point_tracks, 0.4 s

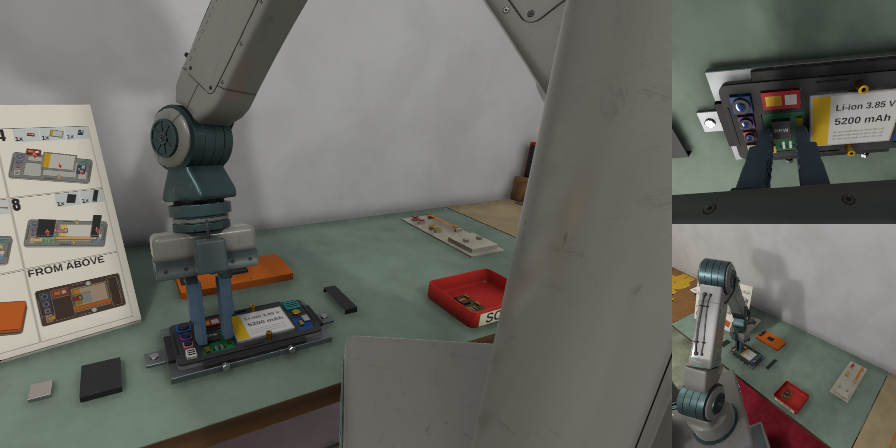R -145 126 498, 7 99 12, 89 -12 45, 19. Base. Camera 325, 5 -94 -34
0: (201.6, 229.1, 0.483)
1: (195.9, 332.9, 0.489)
2: (229.2, 325.3, 0.506)
base: (0.000, 0.000, 0.000)

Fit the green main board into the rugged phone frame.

0: (199.7, 223.9, 0.480)
1: (194.4, 328.6, 0.485)
2: (228.0, 320.8, 0.503)
